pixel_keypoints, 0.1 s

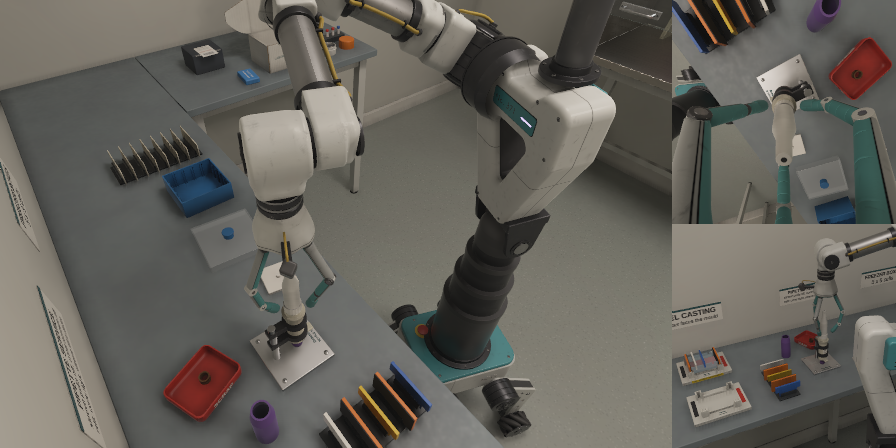R -73 118 680, -1 70 71, -94 -25 24, 49, tips 0 -31 200, 27 16 200, -27 15 199. Camera 732, 1 -70 -71

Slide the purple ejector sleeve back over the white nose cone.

R445488423475582431431561435t500500500i500500500m500500500
